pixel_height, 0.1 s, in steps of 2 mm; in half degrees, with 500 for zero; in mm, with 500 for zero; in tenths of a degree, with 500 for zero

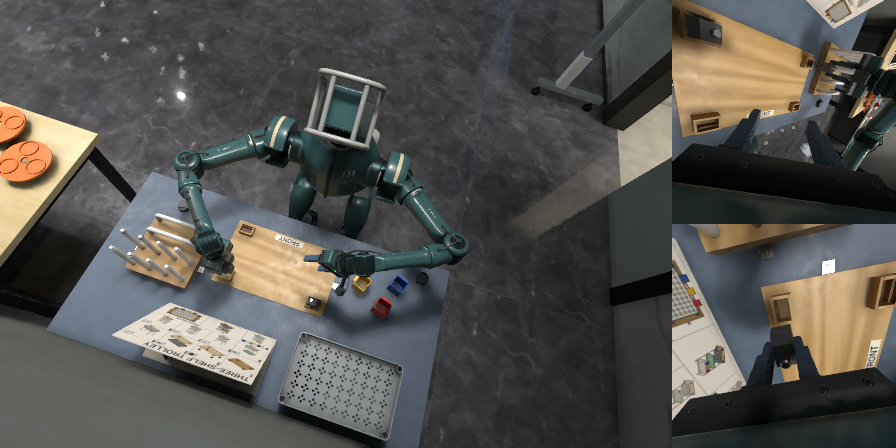R -268 1193 359, 5 100 -5, 25 4 97, 27. L 42 1099 350, -68 70 22, -67 -71 21, 64. Base. Camera 1949, 9 91 41, 99 -10 0

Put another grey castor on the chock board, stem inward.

R219264373505506505473 L314263425500500500500
